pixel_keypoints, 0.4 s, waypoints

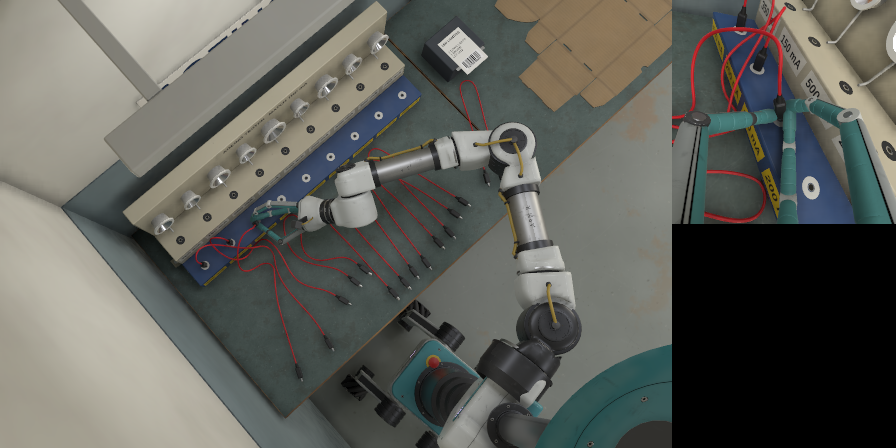R -195 -13 1498, -84 8 53, 3 -98 18, 19, tips 0 -15 195, 17 -5 200, 14 -1 194. Base. Camera 1525, 0 -18 -98

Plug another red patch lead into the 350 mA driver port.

R460481505421516502423456509t500542480i430475451m538470461 B500500500
